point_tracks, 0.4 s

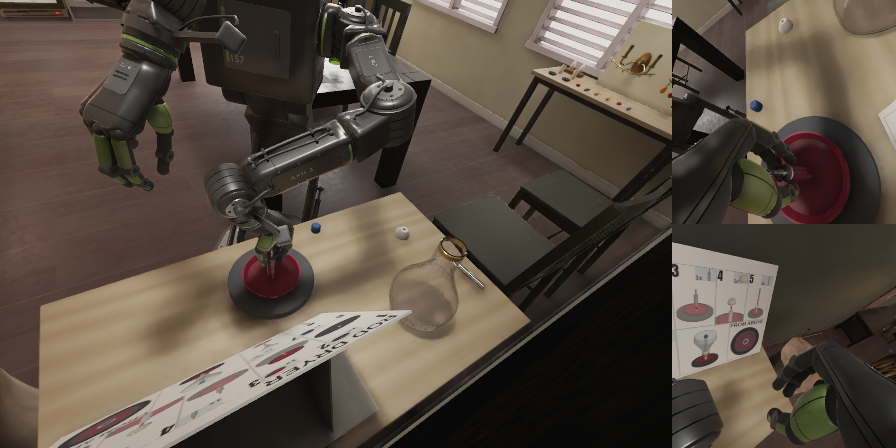R -250 -70 425, -14 68 72, -42 62 -67, 19, tips 15 30 124, 24 64 125, 6 64 125, -10 40 66, -21 39 59. L -139 73 656, -27 77 58, -59 34 -73, 12, tips 14 -32 124, 25 -65 126, 6 -52 122, -10 -43 56, -22 -42 51. Base. Camera 1379, 13 -69 -71
0: (119.7, 83.0, 0.339)
1: (162.2, 164.6, 0.438)
2: (138.7, 179.3, 0.412)
3: (0.015, 0.030, 0.124)
4: (0.024, 0.064, 0.125)
5: (0.006, 0.064, 0.125)
6: (-0.010, 0.040, 0.066)
7: (-0.021, 0.039, 0.059)
10: (278.4, 212.5, 0.587)
11: (263.1, 260.8, 0.645)
12: (274.4, 254.6, 0.668)
13: (0.014, -0.032, 0.124)
14: (0.025, -0.065, 0.126)
15: (0.006, -0.052, 0.122)
16: (-0.010, -0.043, 0.056)
17: (-0.022, -0.042, 0.051)
base: (0.000, 0.000, 0.000)

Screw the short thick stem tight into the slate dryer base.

0: (120.1, 84.0, 0.339)
1: (162.6, 165.3, 0.438)
2: (138.8, 180.2, 0.411)
5: (0.006, 0.063, 0.126)
10: (271.3, 210.2, 0.589)
11: (267.3, 266.8, 0.634)
12: (271.5, 251.1, 0.676)
13: (0.015, -0.025, 0.124)
14: (0.023, -0.068, 0.126)
15: (0.007, -0.075, 0.125)
16: (-0.010, -0.041, 0.060)
17: (-0.021, -0.040, 0.056)
